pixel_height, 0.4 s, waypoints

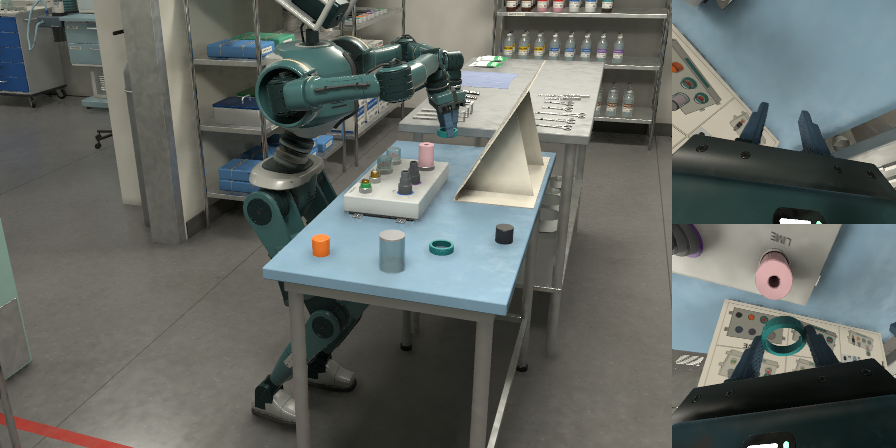R 308 558 2027, 23 97 3, -14 0 99, 57. L 351 613 2268, 0 100 -1, -39 1 92, 43. Base. Camera 728, -1 38 92, 100 3 0

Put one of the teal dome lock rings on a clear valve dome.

R446129170500500500495 L448125115 B442499500
